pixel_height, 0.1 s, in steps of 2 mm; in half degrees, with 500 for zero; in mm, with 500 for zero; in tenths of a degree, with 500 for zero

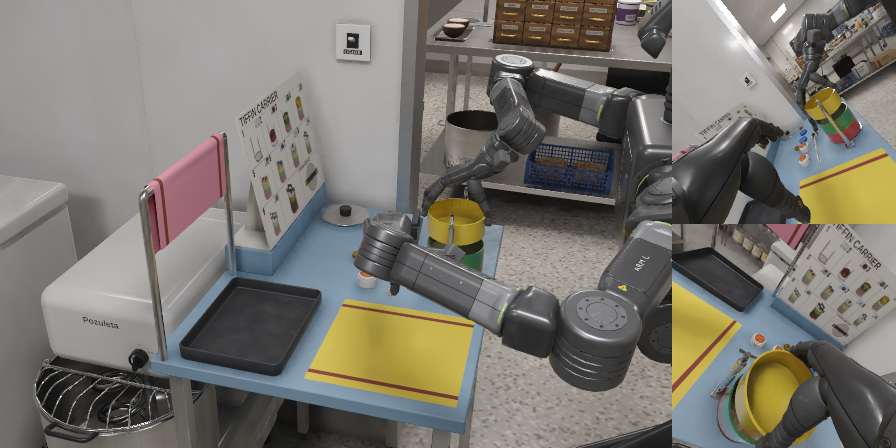R 247 660 1336, -3 100 -3, -94 -2 34, 96, tips 15 -19 119, 21 112 120, 4 109 125, -13 106 122, -28 104 102. L 104 614 1081, 6 86 50, -10 50 -86, 96, tips 15 12 123, 21 -106 124, 4 -106 125, -13 -107 122, -28 -104 102. Base. Camera 1642, 0 45 89, 100 0 0

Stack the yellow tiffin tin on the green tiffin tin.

R456219488500500500500t498507501i500492502m501488501r500497500l500500500 L396257514 B500500500
